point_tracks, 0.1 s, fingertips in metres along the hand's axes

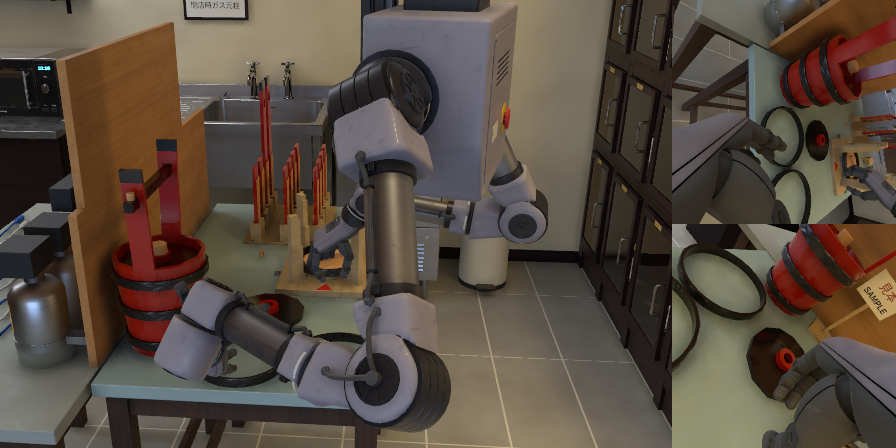R -8 113 1626, 7 85 53, -99 11 -4, 31, tips 15 24 124, 22 70 126, 5 69 125, -11 40 66, -27 38 59. L -153 163 1177, 60 -21 77, 62 -48 -62, 96, tips 15 12 123, 26 -105 124, 5 -106 125, -16 -106 122, -40 -102 103. Base. Camera 795, 0 -93 -37
0: (327.8, 228.4, 1.563)
1: (342.8, 271.9, 1.627)
2: (320.5, 274.3, 1.625)
3 thumb: (0.015, 0.024, 0.124)
4 index: (0.022, 0.070, 0.126)
5 middle: (0.005, 0.069, 0.125)
6 ring: (-0.011, 0.040, 0.066)
7 little: (-0.027, 0.038, 0.059)
10: (185.7, 347.7, 1.085)
11: (261.3, 308.0, 1.141)
12: (222.7, 335.8, 1.213)
13 thumb: (0.015, 0.012, 0.123)
14 index: (0.026, -0.105, 0.124)
15 middle: (0.005, -0.106, 0.125)
16 ring: (-0.016, -0.106, 0.122)
17 little: (-0.040, -0.102, 0.103)
base: (0.000, 0.000, 0.000)

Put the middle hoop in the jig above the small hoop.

0: (327.6, 228.4, 1.563)
1: (342.7, 272.0, 1.627)
2: (320.3, 274.5, 1.625)
4 index: (0.023, 0.070, 0.125)
5 middle: (0.005, 0.069, 0.126)
10: (185.7, 347.7, 1.084)
11: (261.3, 308.0, 1.141)
12: (222.8, 335.8, 1.213)
base: (-0.002, 0.001, 0.003)
